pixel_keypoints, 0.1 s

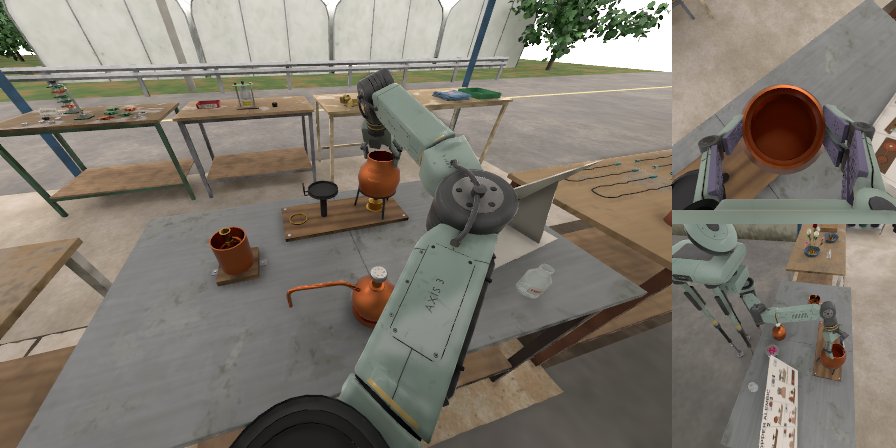R 149 -219 735, 23 35 91, 90 26 -34, 89. Base. Head -15 40. Camera 1325, 0 -77 -64

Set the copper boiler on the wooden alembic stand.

R542360501525395506565404496 B500500500
